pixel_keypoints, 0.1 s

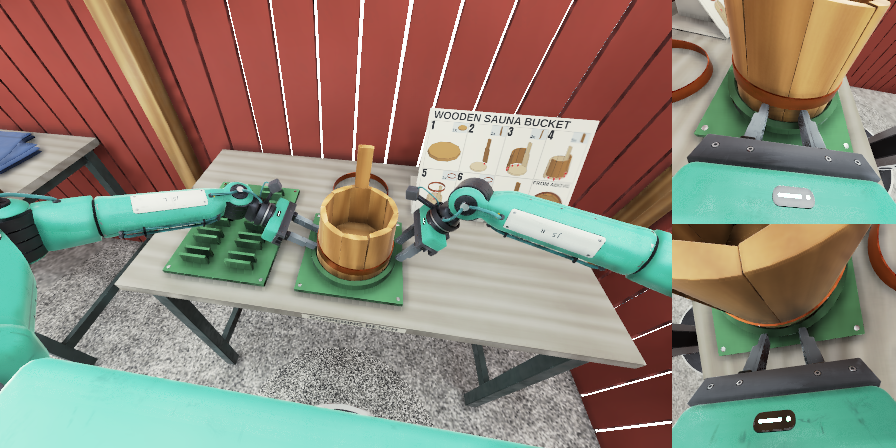R 164 61 665, -49 53 69, 16 -72 67, 44. L -57 32 685, 87 42 26, -16 73 -66, 44. Base. Camera 1388, 0 -67 -74

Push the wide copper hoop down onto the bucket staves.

R602496486566550488565520489 L435488499476530503480505496 B500500500
